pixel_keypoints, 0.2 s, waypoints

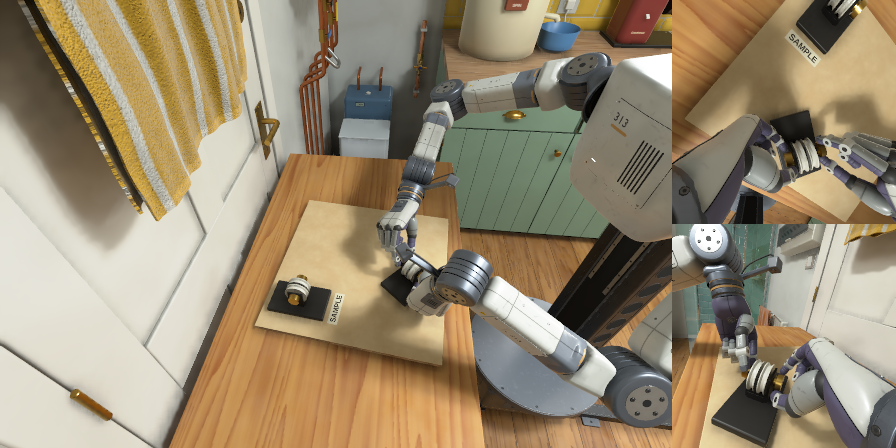R 156 80 849, 8 99 12, -72 14 -68, 16, tips 15 25 124, 15 68 125, 6 43 74, -10 40 66, -21 39 59. L 191 121 811, 22 -24 95, 44 -84 -31, 16, tips 15 -25 124, 15 -68 126, 7 -44 74, -10 -40 66, -22 -39 59. Camera 730, -4 -70 -71

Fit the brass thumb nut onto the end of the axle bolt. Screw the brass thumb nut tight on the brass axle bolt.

R566474515569550499562552502t500504500i499496500m500500499r500500500l500499499 L581627510588573500582588501t499495500i500506500m500500500r500500500l500500500
